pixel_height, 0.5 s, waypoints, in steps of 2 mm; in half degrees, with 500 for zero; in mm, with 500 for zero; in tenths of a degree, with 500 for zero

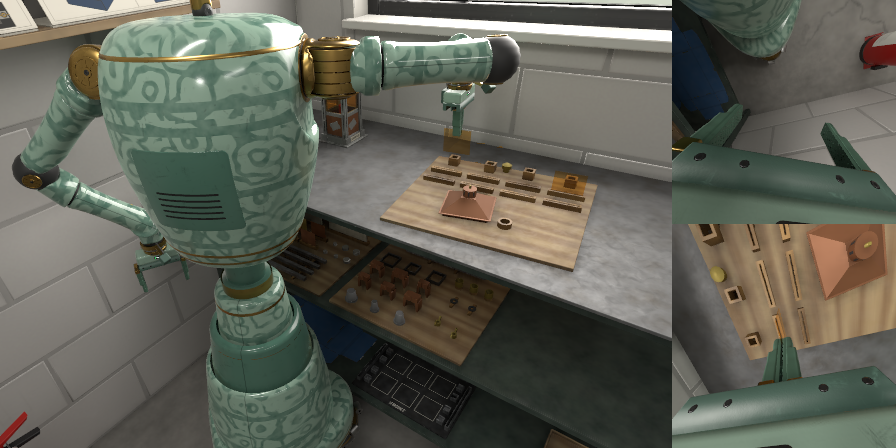R 310 482 1194, 3 100 -2, -55 0 -83, 1. L -559 851 1049, -1 100 1, -91 -1 -42, 110. Base. Camera 1497, -3 54 84, 100 6 0

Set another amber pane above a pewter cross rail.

R390106532499503499499 L165280323 B500500500
